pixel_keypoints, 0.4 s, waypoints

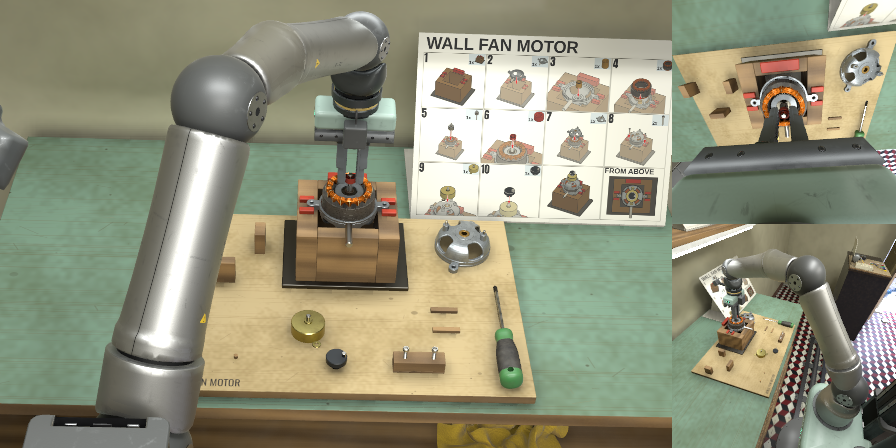R 21 -73 1625, -5 75 65, 100 4 3, 15. Base. Camera 1191, 4 -75 -65

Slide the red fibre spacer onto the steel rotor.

R518336507506436507520437506 B500500500
